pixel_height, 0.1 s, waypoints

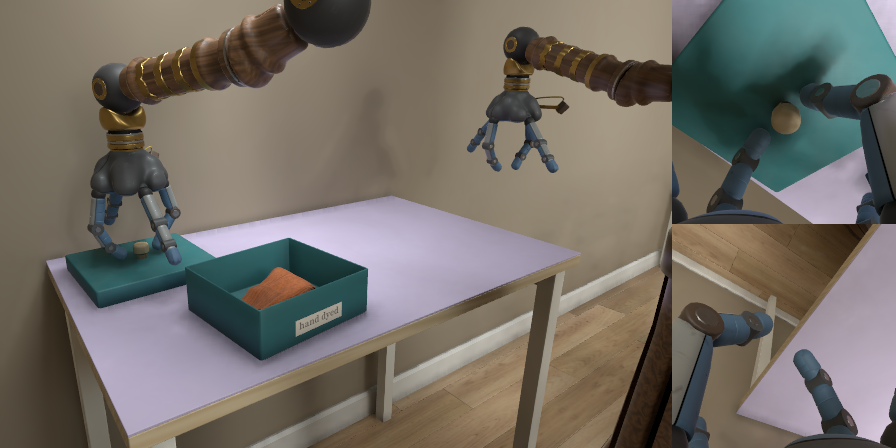R 437 225 1224, 0 100 0, -92 0 -39, 36, tips 0 -28 179, 146 0 158, 0 28 179, -146 0 157. L -362 319 853, 1 100 1, 72 -1 69, 47, tips 0 34 179, 145 0 158, 0 -33 179, -146 0 158. Base. Camera 374, 0 30 95, 100 -1 0

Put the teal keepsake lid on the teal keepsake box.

R506163149500500500499t500500500i499500500m500500500r500500500 L138244055500500501497t500496499i501500499m500502500r501500500 B501500500
